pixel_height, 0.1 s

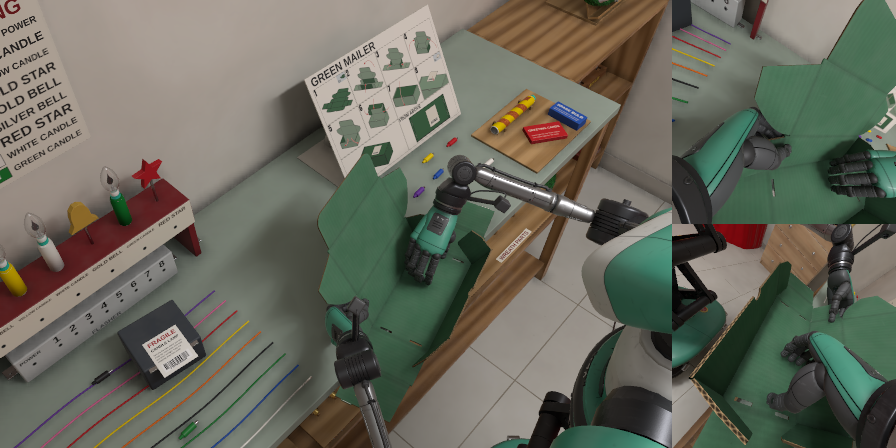R 207 1120 825, 1 100 1, -54 1 -84, 62, tips 15 8 124, 21 85 125, 4 86 125, -13 86 122, -28 87 109. L 53 1083 707, 55 43 71, 84 -29 -47, 0, tips 16 -48 122, 20 -61 125, 4 -58 125, -12 -55 121, -27 -57 109. Base. Camera 1142, 0 76 64, 100 0 0

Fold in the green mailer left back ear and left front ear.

R434266022500507500501t500500500i500500500m500500500r500500500l500501500 L360298059500509500500t503474485i499517494m501508497r500501499l500500500 B500500500
